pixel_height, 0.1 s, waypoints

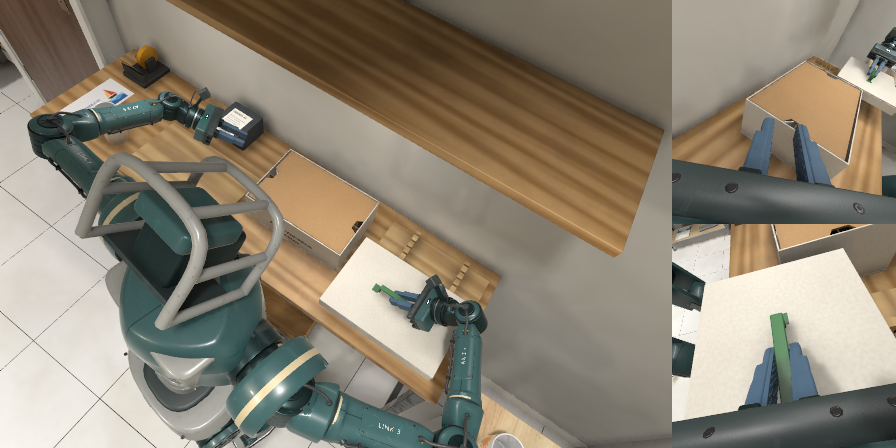R 270 1028 392, -63 64 44, 57 0 82, 14. L -169 960 831, 93 34 -17, -15 -8 -99, 22. Base. Camera 1149, 9 86 50, 99 -11 0

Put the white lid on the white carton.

R398283190500499501486 L240138189500499501500 B500500500
